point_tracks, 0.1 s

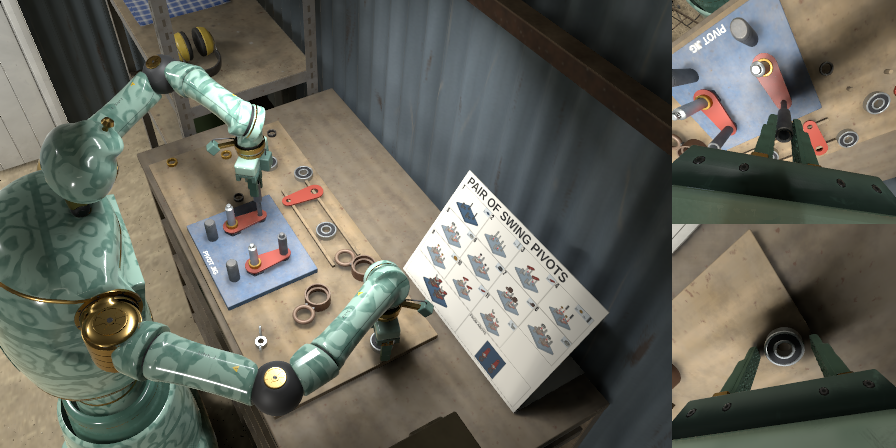R 99 252 1373, 1 66 75, 15 75 -65, 70. L -192 -87 1522, 1 65 76, 20 -74 64, 20. Base. Camera 1233, -1 -66 -75
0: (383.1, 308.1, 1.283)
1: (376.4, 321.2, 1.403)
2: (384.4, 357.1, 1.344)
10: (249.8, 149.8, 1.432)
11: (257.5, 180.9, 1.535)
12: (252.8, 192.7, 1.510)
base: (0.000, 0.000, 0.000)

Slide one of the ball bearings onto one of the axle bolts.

0: (383.2, 308.4, 1.284)
1: (378.3, 329.1, 1.391)
2: (382.7, 349.0, 1.358)
10: (251.1, 159.0, 1.454)
11: (257.4, 192.0, 1.551)
12: (255.1, 197.9, 1.538)
